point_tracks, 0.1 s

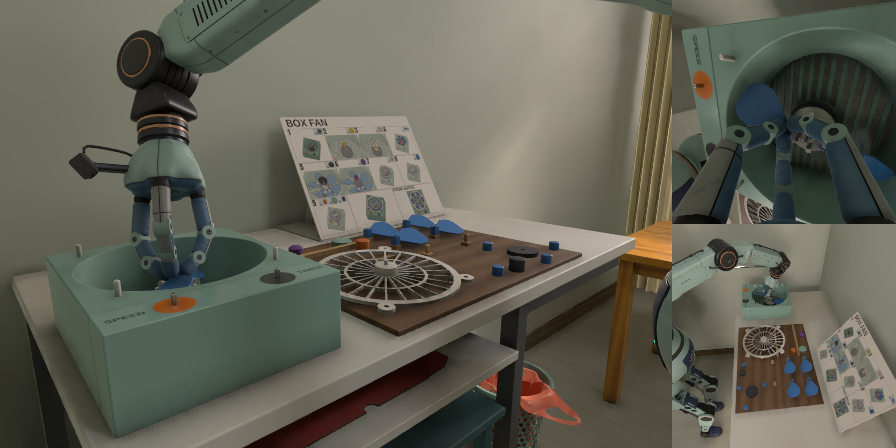R -191 50 538, 13 98 -18, -15 20 97, 6, tips 0 -7 146, 11 6 146, -12 6 146. Base. Camera 255, -2 -98 -22
0: (164.6, 167.7, 0.560)
1: (168.9, 264.5, 0.526)
2: (173.1, 266.9, 0.551)
3: (0.000, -0.007, 0.146)
4: (0.011, 0.006, 0.146)
5: (-0.012, 0.006, 0.146)
base: (0.000, 0.000, 0.000)

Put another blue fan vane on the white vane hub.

0: (165.5, 168.2, 0.561)
1: (169.6, 264.9, 0.529)
2: (172.7, 266.9, 0.549)
3: (0.000, -0.002, 0.143)
4: (-0.002, 0.003, 0.139)
5: (0.003, 0.002, 0.139)
